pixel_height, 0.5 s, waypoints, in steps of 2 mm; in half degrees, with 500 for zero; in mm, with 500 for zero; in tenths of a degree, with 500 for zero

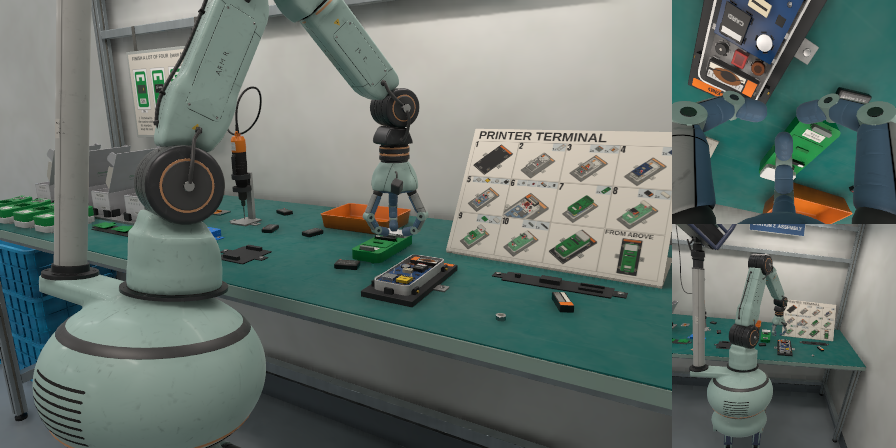R 108 293 1023, -1 100 0, -84 -1 55, 30, tips 0 -26 133, 19 11 133, -19 11 133. Base. Camera 1172, -1 25 97, 100 4 0

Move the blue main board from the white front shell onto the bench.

R402243437499500500484t500509497i491494495m510494495 B500500500
